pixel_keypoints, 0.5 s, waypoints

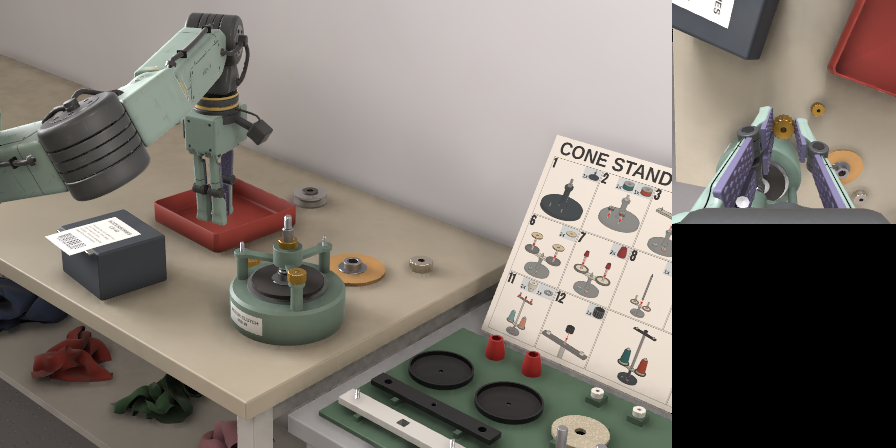R -169 -26 1612, -2 91 41, 47 -36 81, 23. Base. Camera 1571, 2 -91 -42

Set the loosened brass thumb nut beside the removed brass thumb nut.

R381430522371544530395540513 B500500500
